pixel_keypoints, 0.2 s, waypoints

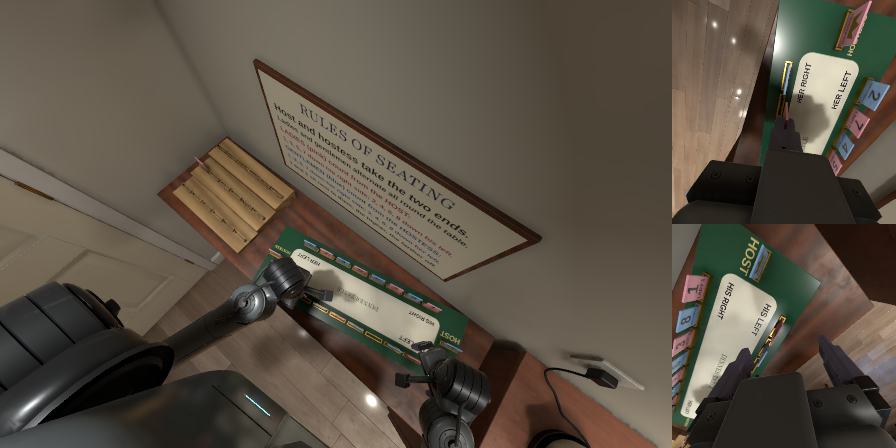R 221 359 650, 0 37 93, 23 90 -37, 94. L -104 189 729, 0 37 93, 47 -82 33, 2. Base. Camera 1673, 0 -37 -93

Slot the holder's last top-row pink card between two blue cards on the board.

R605725500 L459597541466602533464609537
